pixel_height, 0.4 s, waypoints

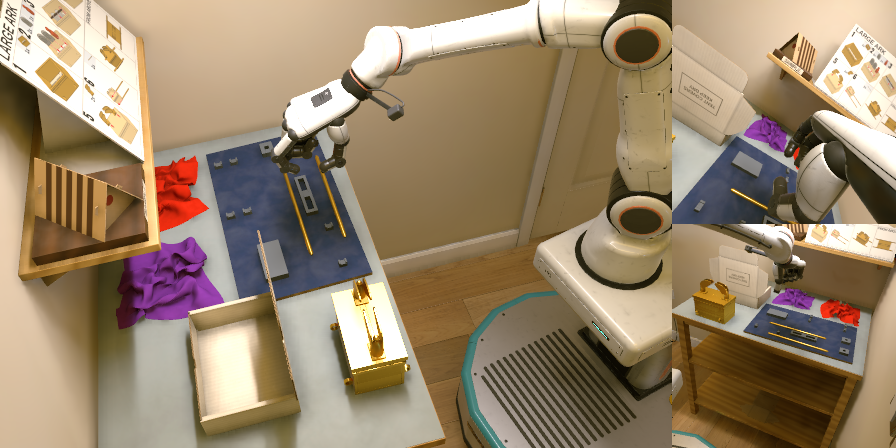R -115 912 930, -18 98 -8, -95 -20 -24, 23, tips 23 35 156, 24 96 157, 9 62 105, -14 57 94, -30 56 85. Camera 1136, -5 76 65, 100 6 0

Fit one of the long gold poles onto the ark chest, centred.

R289139218500494478489t501509499i501491500m500500500r500500500l500500500
